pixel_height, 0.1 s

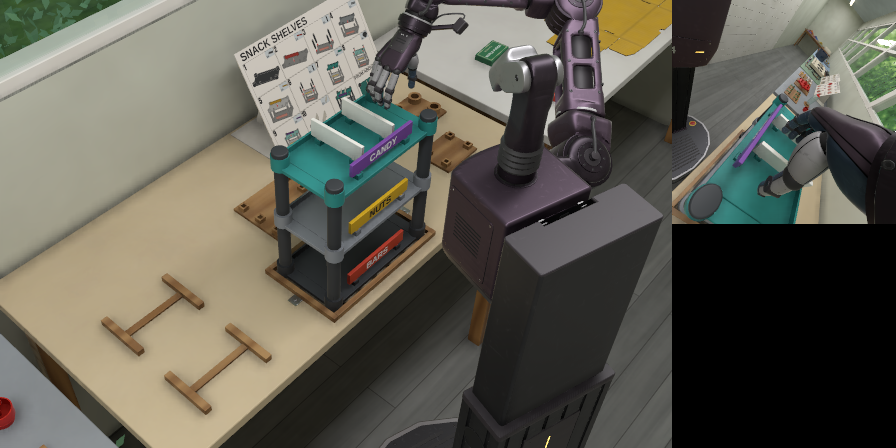R 126 983 1321, -1 100 -2, -65 -2 -76, 70, tips 12 -2 105, 18 80 105, 3 80 105, -10 80 102, -23 81 89. Base. Camera 1405, 0 71 70, 100 -1 0

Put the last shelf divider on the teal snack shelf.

R425086444500510499501t500500500i500500500m500500500r500501500l500500500
